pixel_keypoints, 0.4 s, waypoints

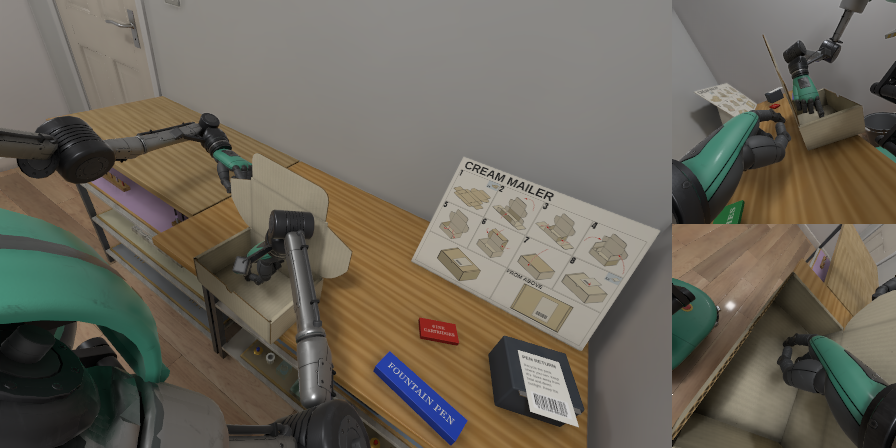R -145 136 712, 11 81 57, -77 -30 57, 0, tips 33 78 95, 29 111 121, 5 40 64, -10 38 59, -22 38 54. L -258 -62 828, 7 99 14, -82 -2 57, 0, tips 33 -78 94, 29 -110 121, 5 -40 64, -10 -37 59, -22 -37 55. Base. Camera 1354, 14 -77 -62

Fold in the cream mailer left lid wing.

R420535520438601511432596512i498500500m500500501r500500500l500500500 L387397486390469486395468485t500500501i500500500m500500501r500500500l500500500 B500500500
